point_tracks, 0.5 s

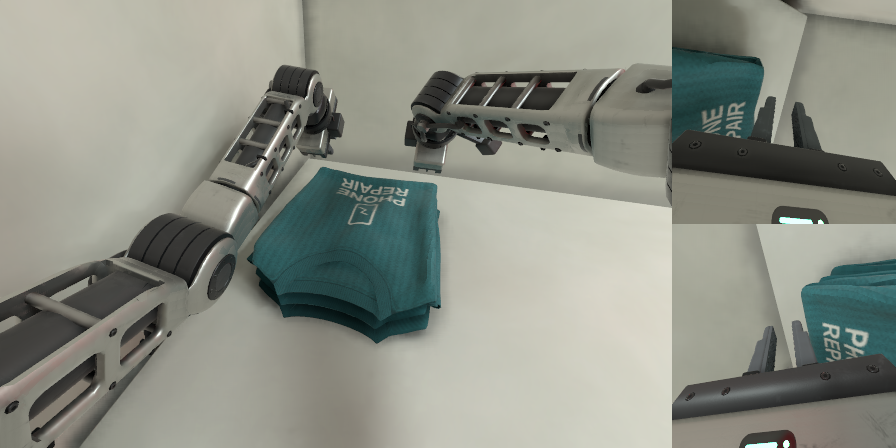R 180 -134 628, 20 12 97, -19 98 -9, 22. L -14 -169 672, 20 12 97, 19 -98 8, 22. Base. Head 10 38. Camera 1223, 0 -79 -62
0: (433.6, 129.0, 0.512)
1: (429.3, 143.9, 0.630)
2: (425.8, 164.4, 0.627)
10: (312.8, 116.2, 0.555)
11: (330.1, 131.7, 0.673)
12: (326.3, 151.3, 0.670)
base: (0.000, 0.000, 0.000)
head: (0.175, 0.662)

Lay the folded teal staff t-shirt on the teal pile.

0: (435.3, 123.7, 0.501)
1: (432.6, 127.1, 0.622)
2: (424.6, 173.9, 0.613)
10: (311.7, 110.9, 0.544)
11: (331.8, 116.1, 0.664)
12: (323.1, 160.1, 0.656)
head: (0.174, 0.663)
